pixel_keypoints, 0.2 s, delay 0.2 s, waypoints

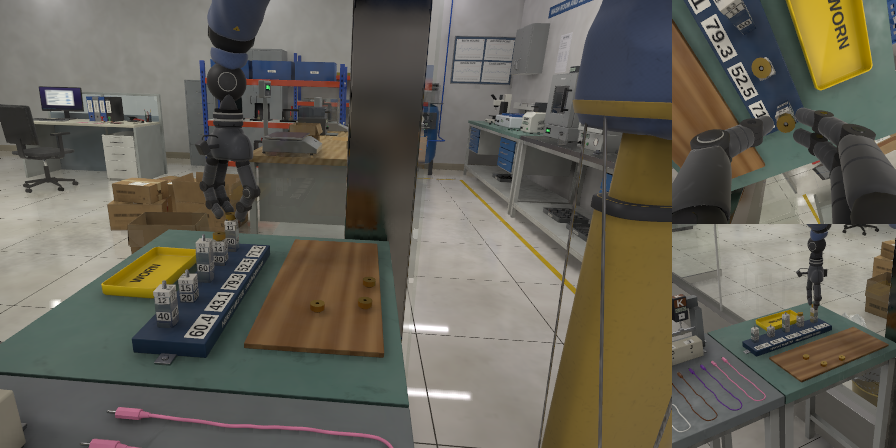R -227 -32 902, -4 95 30, -84 -19 50, 27, tips 0 -25 176, 15 24 178, -15 24 178. Base. Camera 373, 3 -95 -31

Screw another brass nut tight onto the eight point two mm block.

R394395501407479509385475494t500500500i500500500m500500500 B500500500
